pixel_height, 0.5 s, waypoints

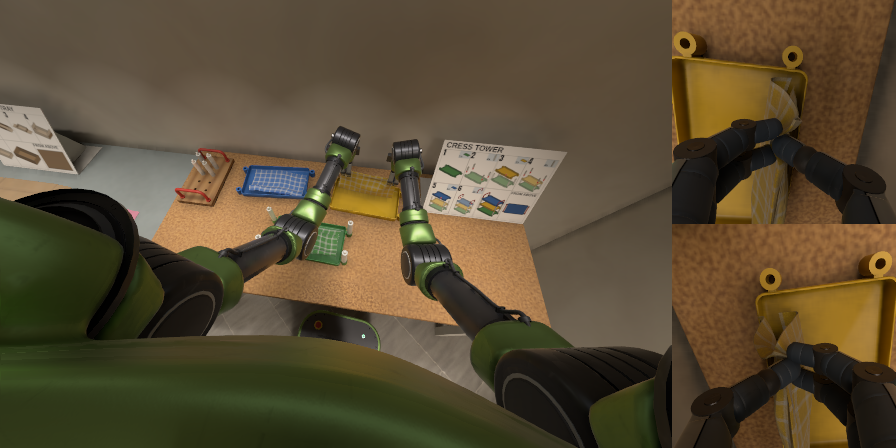R 232 730 585, 0 100 3, -26 3 -97, 0, tips 0 4 141, 12 11 144, -12 11 146. L 47 727 631, 1 100 3, 20 -3 98, 0, tips 0 0 140, 12 -10 144, -12 -12 143. Base. Camera 845, 0 89 46, 100 0 0

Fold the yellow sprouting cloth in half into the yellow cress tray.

R391183102502500499500t500521485i500482492m500475487 L346174106503500499500t500482487i500518491m500516493 B500500500
